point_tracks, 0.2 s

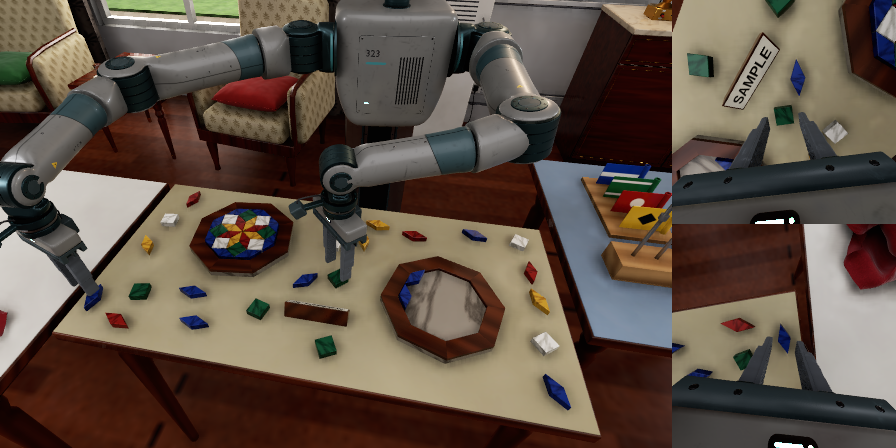R -533 125 793, -1 73 68, -88 -33 34, 40. L 4 93 841, -1 73 68, -53 -58 62, 51. Base. Camera 695, 1 -73 -68
0: (53.4, 243.0, 0.711)
1: (91.5, 288.0, 0.783)
2: (72.8, 277.1, 0.803)
10: (337.6, 225.6, 0.759)
11: (328.6, 254.6, 0.863)
12: (345.8, 275.3, 0.819)
base: (0.000, 0.000, 0.000)

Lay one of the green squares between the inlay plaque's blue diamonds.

0: (53.4, 243.2, 0.711)
1: (91.5, 288.2, 0.783)
2: (72.8, 277.2, 0.803)
10: (337.8, 233.6, 0.775)
11: (328.8, 261.0, 0.879)
12: (345.7, 281.7, 0.835)
